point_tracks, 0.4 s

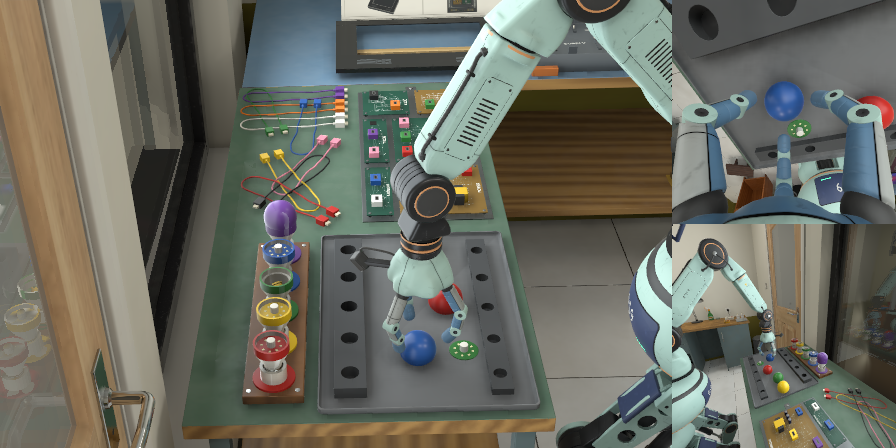R 124 158 1550, 2 83 56, 70 -42 58, 69, tips 0 -43 147, 37 21 147, -37 21 147. Base. Camera 1061, -3 -83 -56
0: (419.6, 264.3, 1.482)
1: (398.2, 343.0, 1.524)
2: (436.8, 314.6, 1.576)
3: (0.000, -0.043, 0.147)
4: (0.037, 0.021, 0.147)
5: (-0.037, 0.021, 0.147)
base: (0.000, 0.000, 0.000)

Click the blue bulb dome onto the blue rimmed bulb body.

0: (418.4, 281.0, 1.499)
1: (401.6, 355.3, 1.546)
2: (431.5, 332.8, 1.587)
3: (0.000, -0.033, 0.147)
4: (0.028, 0.016, 0.147)
5: (-0.028, 0.016, 0.147)
